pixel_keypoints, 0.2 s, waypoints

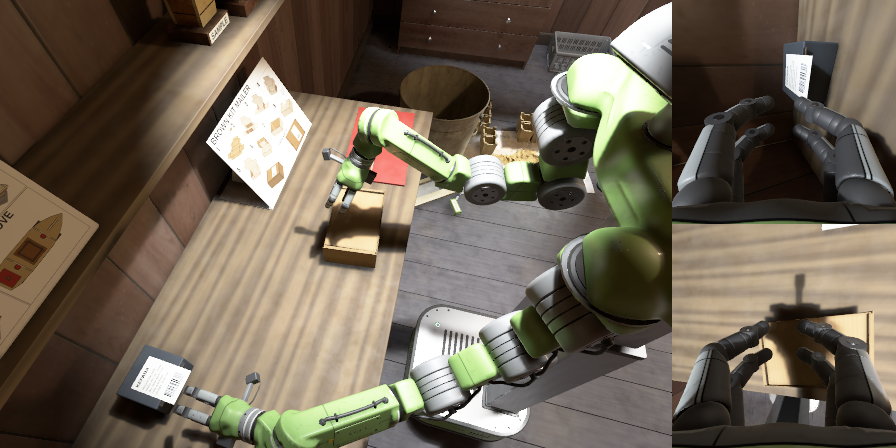R 4 -61 1018, -36 60 71, 25 -67 70, 30, tips 18 -23 147, 18 23 147, -18 23 147, -18 -23 147. L -301 374 792, -89 -4 45, 34 61 72, 22, tips 19 19 147, 18 -19 146, -18 -19 147, -18 19 146. Base. Camera 996, -3 -56 -83

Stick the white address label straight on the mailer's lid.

R518418501497475498503455504t500500500i500500500m500500500r500500500 L401778566359757546351751551i500500500m500500500r500500500 B500500500
